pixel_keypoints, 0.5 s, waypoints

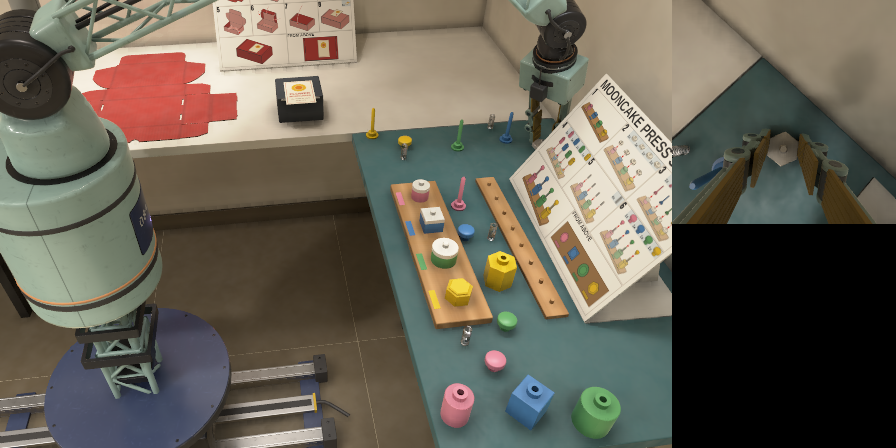R 519 -216 1422, 21 58 79, 69 48 -54, 42. Base. Camera 1627, 0 -74 -67

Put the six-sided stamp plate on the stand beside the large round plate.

R717267450702321452722333455 B500500500
